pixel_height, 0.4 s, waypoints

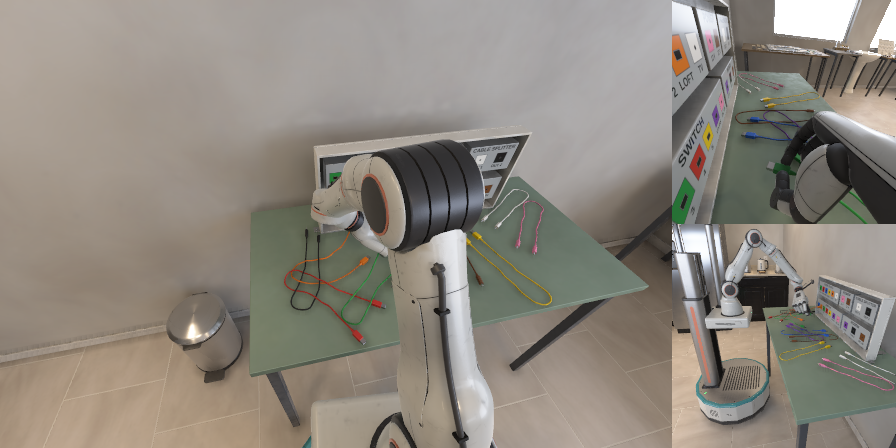R 154 666 615, 14 89 44, 96 -1 -30, 1, tips 25 50 154, 26 80 157, 9 64 88, -15 61 79, -31 60 72. Base. Camera 731, 0 70 72, 100 0 0

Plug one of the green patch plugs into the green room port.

R379234085500494500499t502511495i502488494m500500500r500501500l501500501 B500500500
